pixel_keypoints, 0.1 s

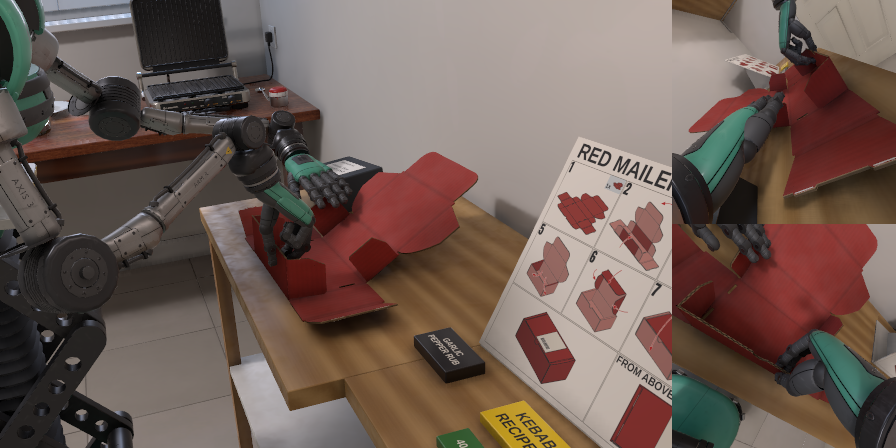R -92 55 1234, -21 94 27, 92 9 38, 0, tips 15 39 124, 23 51 125, 6 52 124, -10 43 56, -22 42 50. L -44 -8 1480, 24 97 2, -35 7 93, 30, tips 56 -104 74, 27 -143 97, 4 -154 101, -18 -145 97, -40 -123 85. Base. Camera 543, -8 -93 -36

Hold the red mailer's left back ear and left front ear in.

R457448501437553501448555501t504528487i498489495m499490495r500500500l500500500 L452410500463502494471498498t500500501i500500500m501501501r500500500l500500501 B500500500
